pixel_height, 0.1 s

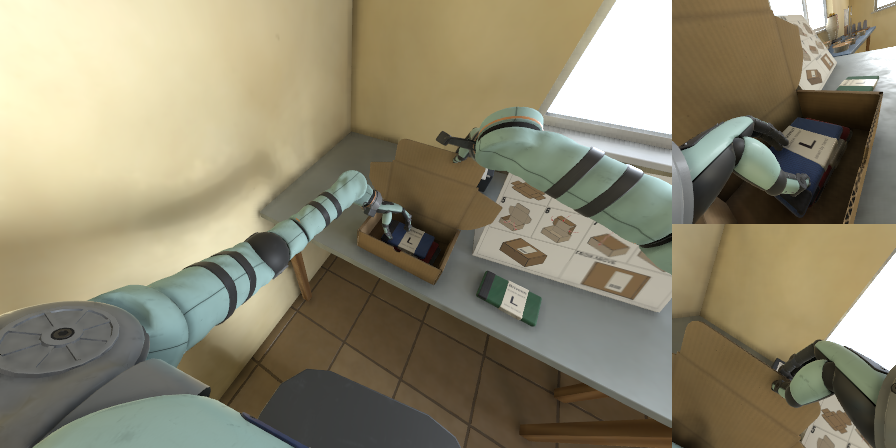R 267 324 470, -11 92 38, 54 -26 80, 0, tips 14 38 102, 17 47 104, 5 46 103. L 164 551 443, 25 88 -40, -90 6 -43, 47, tips 16 -12 105, 18 -71 105, 5 -72 104. Base. Head 21 44. Camera 607, -2 75 66, 100 3 0

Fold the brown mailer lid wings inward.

R456158282500500500500t504528481i499476487m499491495 L396234044499500501505t497505500i500500500m498500502 E501500
